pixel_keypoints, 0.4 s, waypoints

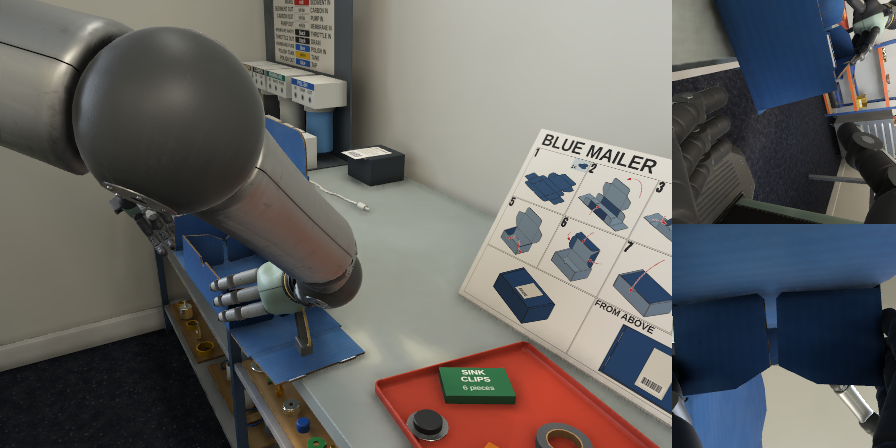R -104 100 839, -41 18 89, -88 18 -44, 126, tips 0 -88 137, 23 75 145, 0 77 144, -23 77 144. L -335 12 1053, 61 64 -47, -10 -53 -84, 84, tips 0 52 145, 23 -50 147, 0 -50 147, -23 -51 147. Base. Camera 1265, 0 -92 -39

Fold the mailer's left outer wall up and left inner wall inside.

R459586501474580501386613501t500508504i500495502m500497501r500500500 L303468505318501501339546504t500500500i500500500m500500500r500500500 B500500500
